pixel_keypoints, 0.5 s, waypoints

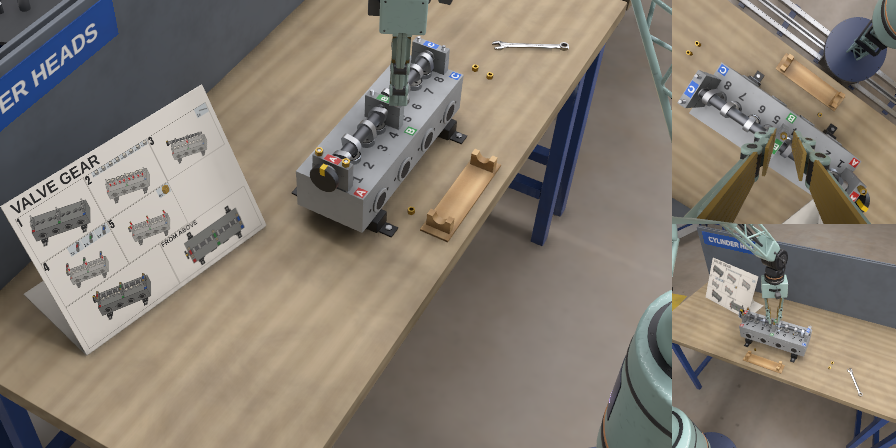R 117 -255 1880, 0 67 74, -6 74 -67, 31. Camera 1438, 0 -67 -74

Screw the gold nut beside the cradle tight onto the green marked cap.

R566217491560284490567307492
